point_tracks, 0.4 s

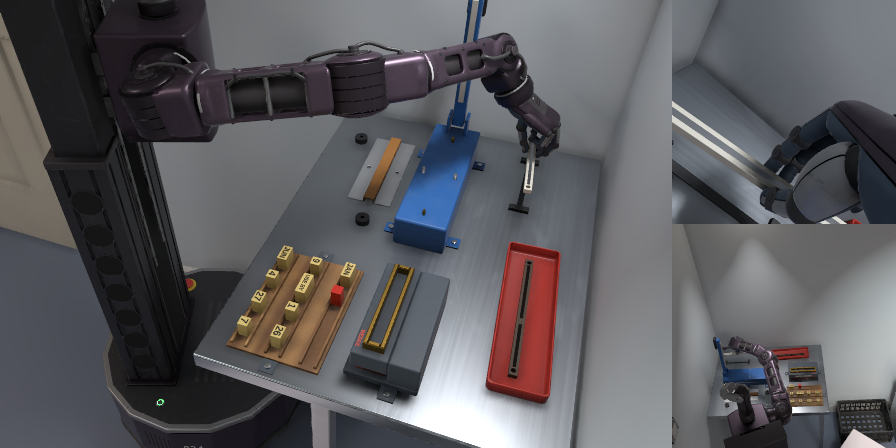R 353 -136 1133, 2 70 71, 95 22 -24, 8, tips 12 28 104, 20 49 106, 5 50 105, -8 34 48, -18 34 44. Base. Camera 778, 0 -73 -68
0: (547.0, 90.2, 1.048)
1: (524.0, 145.8, 1.137)
2: (540.2, 148.9, 1.130)
3: (0.012, 0.028, 0.104)
4: (0.020, 0.049, 0.106)
5: (0.005, 0.050, 0.105)
6: (-0.008, 0.034, 0.048)
7: (-0.018, 0.034, 0.044)
base: (0.000, 0.000, 0.000)

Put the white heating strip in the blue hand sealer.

0: (517.3, 98.2, 1.004)
1: (497.6, 157.2, 1.089)
2: (509.4, 159.5, 1.085)
3: (0.014, 0.040, 0.100)
4: (0.019, 0.042, 0.103)
5: (0.005, 0.044, 0.103)
6: (-0.009, 0.036, 0.047)
7: (-0.018, 0.035, 0.042)
